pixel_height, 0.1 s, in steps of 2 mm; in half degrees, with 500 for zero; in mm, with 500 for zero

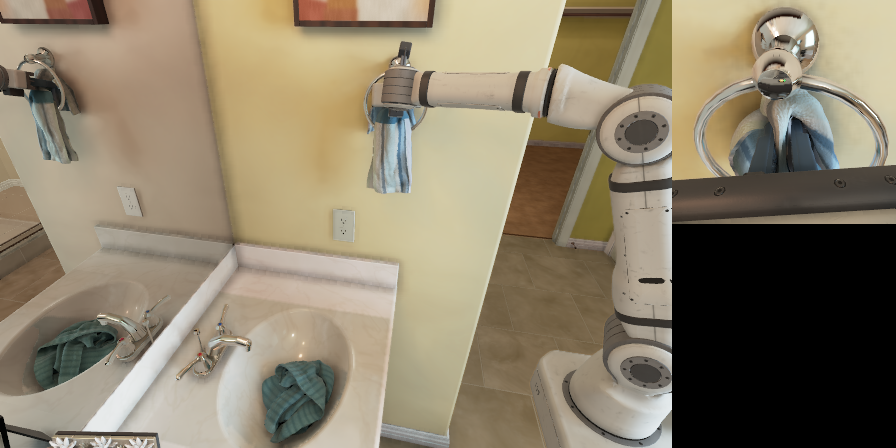R 146 197 938, 10 29 95, 99 0 -10, 12. Camera 1694, 0 51 86, 100 0 0

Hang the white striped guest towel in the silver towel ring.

R393109736483504502494
